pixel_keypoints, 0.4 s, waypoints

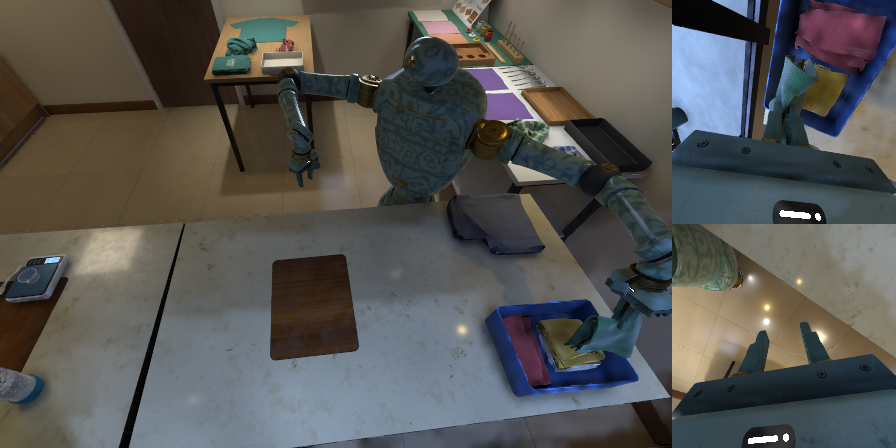R -121 -173 1188, 0 61 79, -63 61 -47, 44. L 689 236 727, 3 87 50, -8 -50 87, 8. Base. Camera 981, -1 -61 -79

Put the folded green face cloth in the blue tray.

R466398500 L817603485789656478797666486 B500500500
